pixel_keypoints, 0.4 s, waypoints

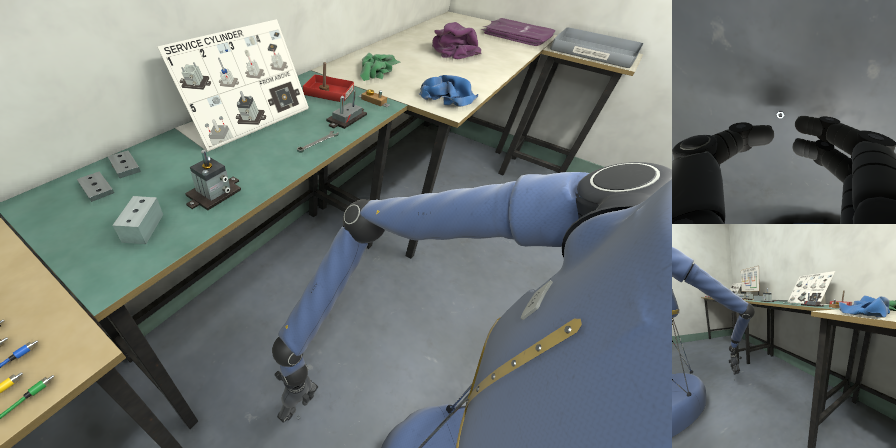R -133 629 1260, -4 72 69, 62 -52 58, 23, tips 0 -23 159, 15 22 160, -15 22 160. Base. Camera 1420, 4 -72 -69

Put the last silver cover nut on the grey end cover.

R460764535458788536464777530t500500500i500500500m500500500 B500500500
